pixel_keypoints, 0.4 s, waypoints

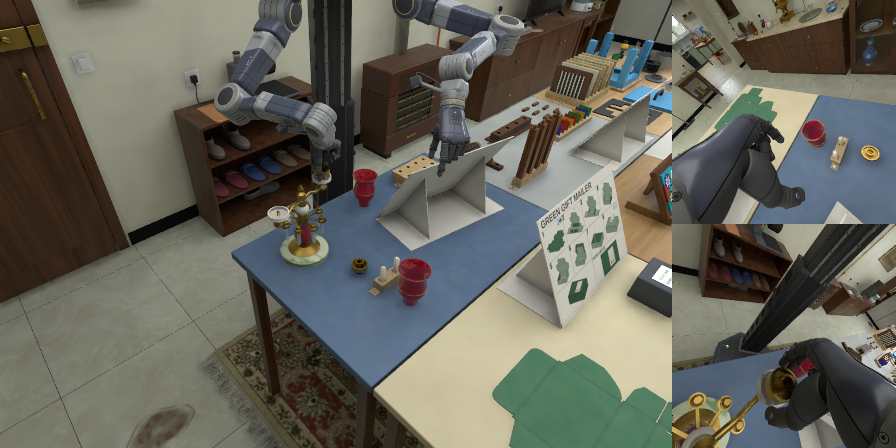R -44 -159 1278, 0 79 62, 10 -61 78, 60, tips 15 9 124, 24 85 126, 7 84 126, -10 41 66, -21 39 59. L 256 -157 1112, -17 78 60, -8 -62 78, 48, tips 15 -4 124, 15 -89 125, 6 -44 74, -10 -40 66, -21 -40 59. Base. Camera 917, 0 -78 -63

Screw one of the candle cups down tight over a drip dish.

R483362500483427503485409498t500500500i500500500l500500500 L614343500595396503602418498t500500500i500499500m500500499r500500499l500500500 B500500500
